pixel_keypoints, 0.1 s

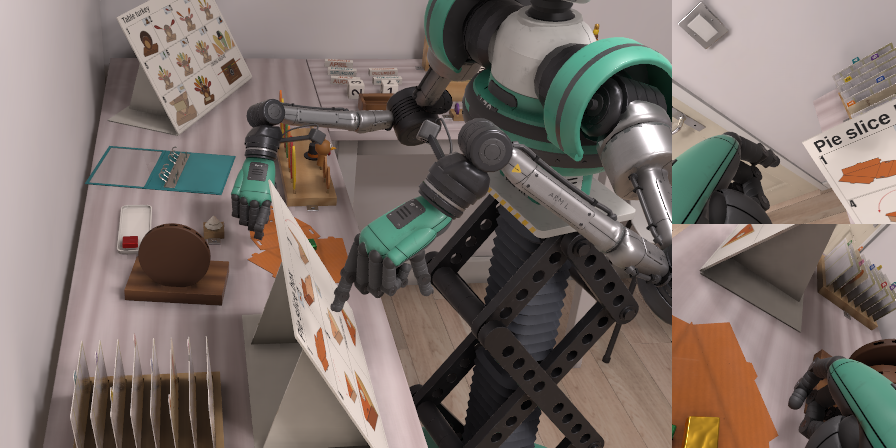R -140 15 1829, -7 87 49, -9 49 -87, 27, tips 16 18 107, 17 76 107, 6 44 74, -10 41 64, -21 39 59. L 56 86 1176, -5 87 50, 93 -14 34, 72, tips 15 12 123, 16 -105 124, 6 -43 75, -10 -40 66, -21 -39 60. Base. Camera 978, 5 -87 -50

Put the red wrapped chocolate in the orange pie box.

R413428494415502496406523494t499500500i500500500m500500500r500500502l501500500 L553475500577596499511614501t500500500i500500500m500500500r500500500l500500500 B500500500
